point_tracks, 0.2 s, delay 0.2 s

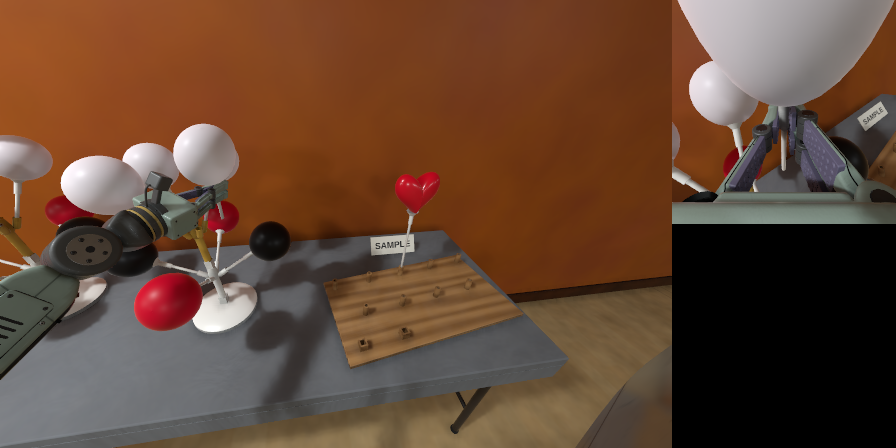R -269 -79 509, 34 -49 80, 88 46 -9, 8. Base. Camera 639, 0 -85 -52
0: (166.9, 212.2, 0.413)
1: (211.4, 185.5, 0.511)
2: (221.7, 190.9, 0.508)
base: (0.000, 0.000, 0.000)

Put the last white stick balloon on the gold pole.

0: (140.6, 209.7, 0.403)
1: (190.6, 188.1, 0.508)
2: (198.3, 192.0, 0.507)
